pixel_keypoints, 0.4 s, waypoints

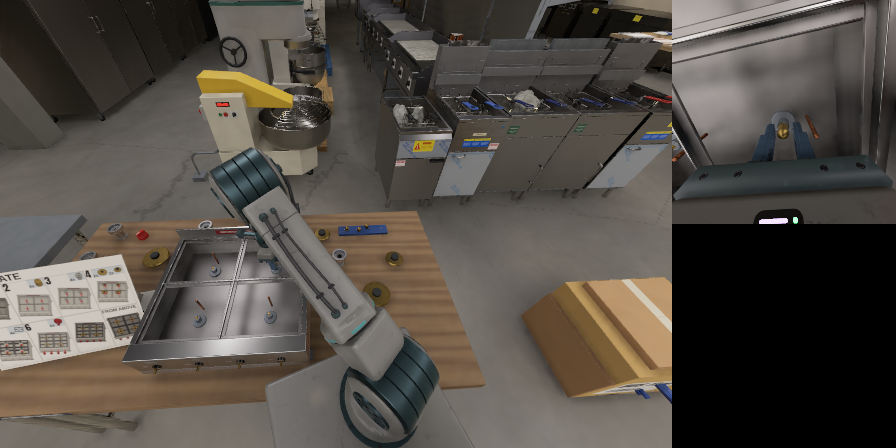R -221 138 905, 0 70 72, 5 -72 69, 25. Base. Head -21 46. Camera 854, 0 -69 -72

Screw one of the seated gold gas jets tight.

R432524499443561507434551492 B500500500
